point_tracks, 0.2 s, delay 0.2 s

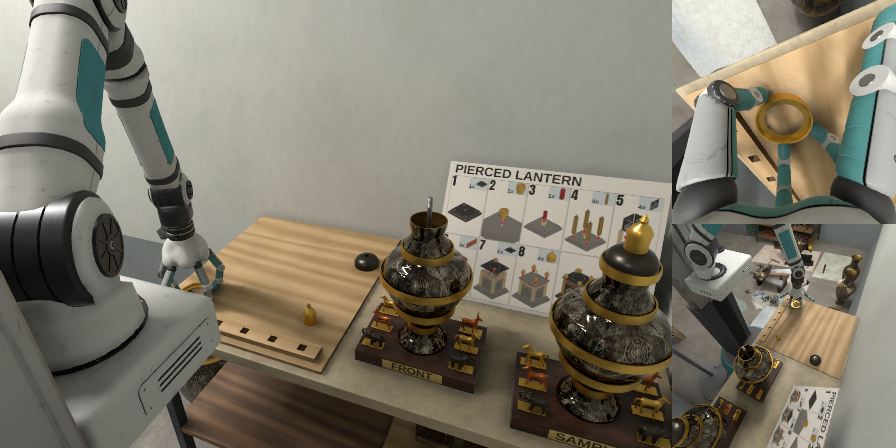R -325 154 1036, 5 88 47, 99 3 -15, 71, tips 0 -43 147, 112 -37 130, 26 36 146, -26 36 146, -112 -37 129. Base. Camera 641, -5 -88 -48
0: (183.2, 245.1, 0.980)
1: (175.4, 288.7, 1.043)
2: (212.7, 290.7, 1.030)
3: (0.000, -0.043, 0.147)
4: (0.112, -0.037, 0.130)
5: (0.026, 0.036, 0.146)
6: (-0.026, 0.036, 0.146)
7: (-0.112, -0.037, 0.129)
base: (0.000, 0.000, 0.000)

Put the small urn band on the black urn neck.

0: (183.1, 245.0, 0.979)
1: (179.2, 288.8, 1.042)
2: (208.7, 290.4, 1.031)
3: (0.000, -0.034, 0.145)
4: (0.104, -0.034, 0.137)
5: (0.021, 0.029, 0.145)
6: (-0.022, 0.030, 0.146)
7: (-0.106, -0.034, 0.135)
